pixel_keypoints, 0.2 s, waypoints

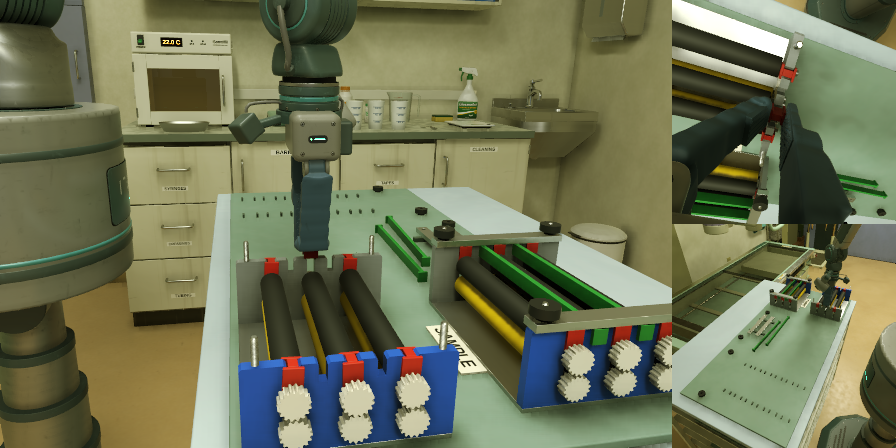R -31 17 603, -2 95 32, -19 -32 93, 16. Base. Camera 296, 1 -96 -28

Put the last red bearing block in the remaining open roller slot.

R472372503474534507470520498 B500500500
